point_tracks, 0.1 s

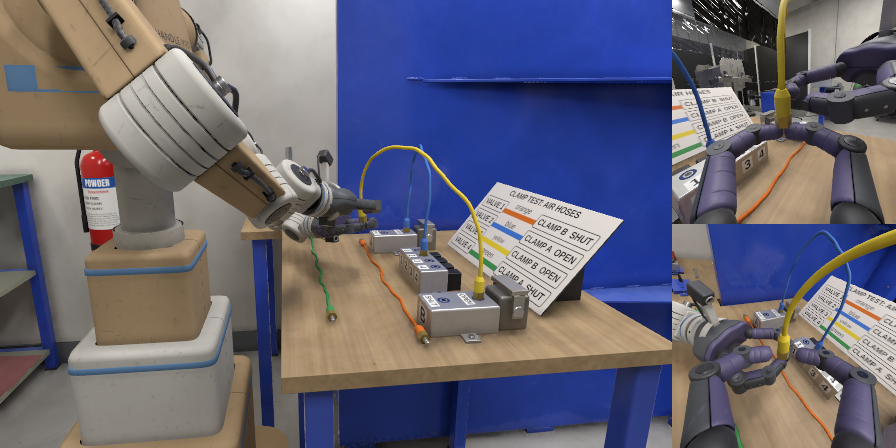R 45 -25 829, 50 10 86, 87 -4 -50, 24, tips 0 -20 130, 0 20 130. L 60 5 834, 62 2 -79, -78 16 -61, 0, tips 0 8 128, 0 -8 129. Base. Camera 1063, -1 -97 -24
0: (325.9, 200.8, 0.725)
1: (348.3, 210.6, 0.839)
2: (368.6, 209.4, 0.818)
3: (0.000, -0.020, 0.130)
4: (0.000, 0.020, 0.130)
10: (328.6, 224.2, 0.929)
11: (362.3, 226.3, 0.828)
12: (370.0, 224.6, 0.840)
13: (0.000, 0.008, 0.128)
14: (0.000, -0.008, 0.129)
base: (0.000, 0.000, 0.000)

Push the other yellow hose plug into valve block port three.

0: (331.2, 201.6, 0.742)
1: (352.0, 211.1, 0.856)
2: (372.2, 210.0, 0.835)
10: (328.6, 224.2, 0.929)
11: (362.3, 226.2, 0.828)
12: (370.0, 224.6, 0.841)
13: (0.000, -0.006, 0.118)
14: (0.000, 0.015, 0.111)
